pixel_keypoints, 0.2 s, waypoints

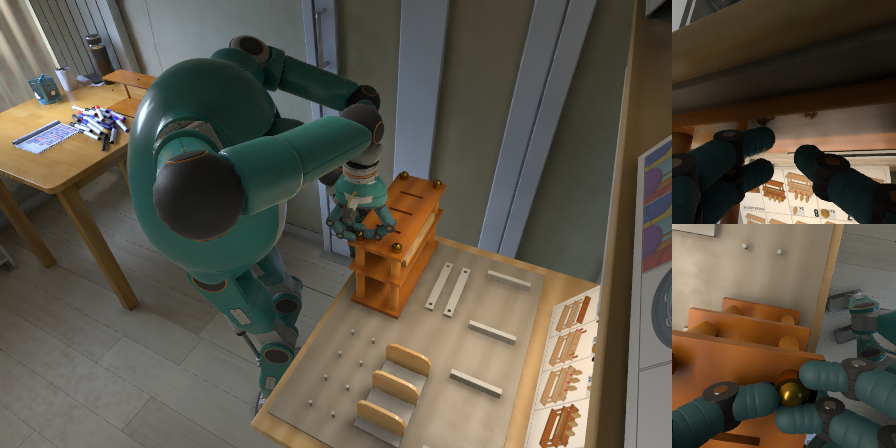R 50 26 825, 6 74 67, -96 -15 24, 4, tips 0 -11 128, 12 17 131, -12 2 126. L 100 82 977, 47 87 -11, 83 -40 40, 12, tips 0 15 145, 12 -14 146, -12 -14 147. Base. Camera 753, -5 -75 -66

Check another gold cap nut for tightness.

R525444500529521499522515502t500509495i500488495m500499501 L518485502550549504537560501t500500500i500492503m500500500 B500500500
